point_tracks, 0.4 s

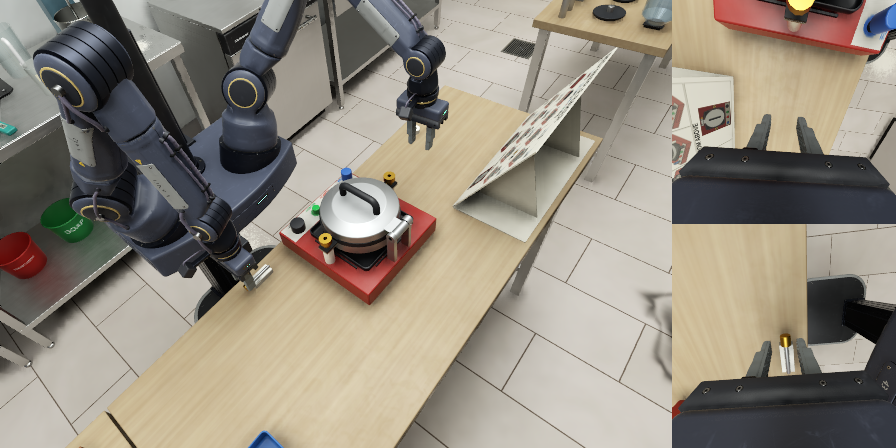R -210 126 960, 12 62 78, -75 -45 48, 36. L 208 -205 1042, 12 62 78, -80 -41 44, 36. Base. Camera 1692, -12 -61 -78
0: (225.8, 248.4, 0.867)
1: (250.9, 284.9, 0.947)
2: (235.0, 272.4, 0.973)
10: (421.4, 99.1, 0.948)
11: (409.5, 136.5, 1.054)
12: (429.7, 143.9, 1.029)
base: (0.000, 0.000, 0.000)

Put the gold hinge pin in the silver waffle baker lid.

0: (228.5, 254.0, 0.884)
1: (252.8, 289.4, 0.964)
2: (237.2, 276.9, 0.991)
10: (421.3, 99.1, 0.948)
11: (409.4, 136.5, 1.054)
12: (429.6, 143.8, 1.029)
